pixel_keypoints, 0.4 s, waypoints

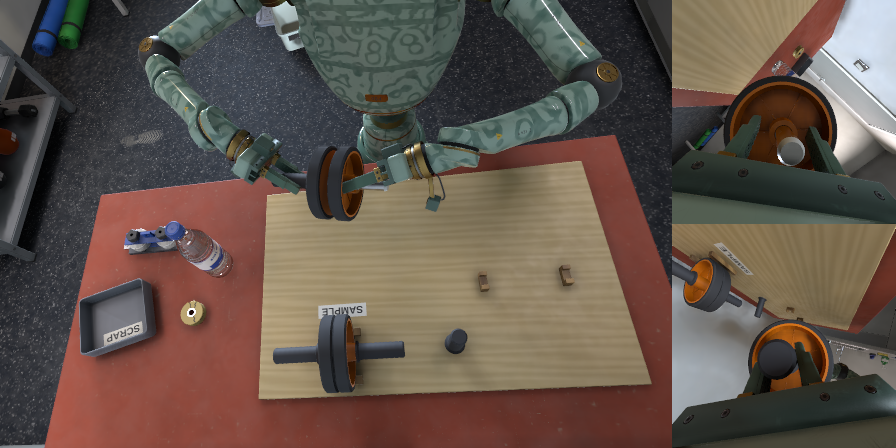R -79 -86 876, 85 53 4, 34 -60 72, 30. L 36 -76 828, -87 28 41, -38 16 -91, 63. Base. Camera 937, -17 -40 -90

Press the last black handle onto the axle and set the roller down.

R412391501459441512463433488 L602409474536443473548438476 B500500500
